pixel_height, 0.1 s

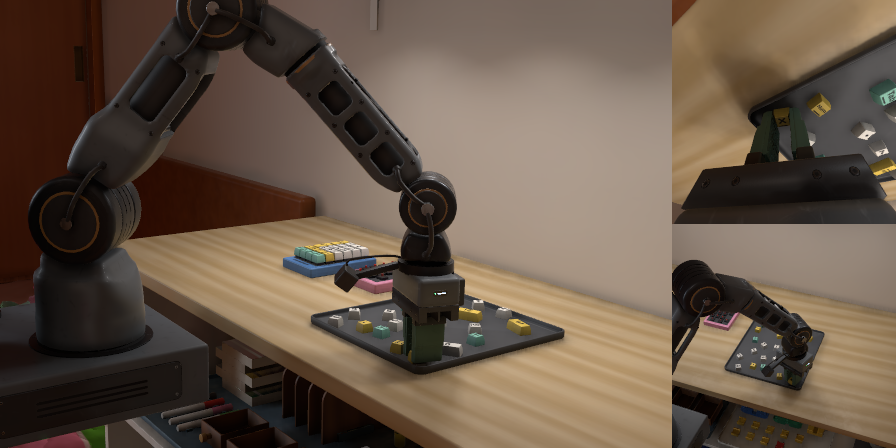R 116 385 1072, 0 100 0, -28 0 96, 17. Base. Camera 407, 0 21 98, 100 -2 0

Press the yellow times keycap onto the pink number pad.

R422347021500500500497
